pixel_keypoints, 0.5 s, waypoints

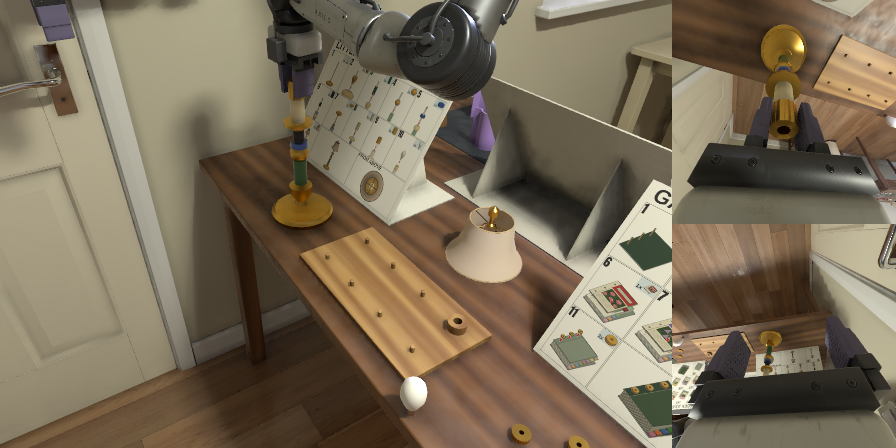R -447 -317 781, 0 80 59, -53 -50 68, 94. L -72 -252 906, 0 80 60, 62 46 -63, 30. Base. Camera 615, 0 -81 -59

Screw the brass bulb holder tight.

R191106500 L456192500455300501466290499
